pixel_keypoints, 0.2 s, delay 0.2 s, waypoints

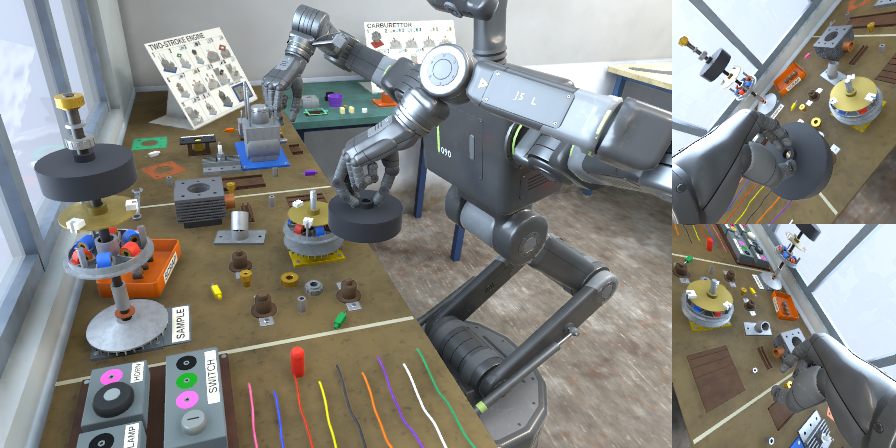R -115 -247 1129, -1 87 49, -63 38 -68, 11, tips 15 28 124, 15 65 125, 6 43 74, -10 40 66, -21 39 59. L 49 -42 762, -1 87 50, 100 5 -6, 20, tips 15 -31 124, 24 -65 125, 6 -66 125, -10 -43 56, -22 -42 51. Base. Camera 555, 1 -87 -50

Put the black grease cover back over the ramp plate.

R448262500456339502445344498t500500500i500500500m500500500r500500500l500500500 L504324594510427587496426586t502490497i499506498m500503499r500500500l501501501 B500500500
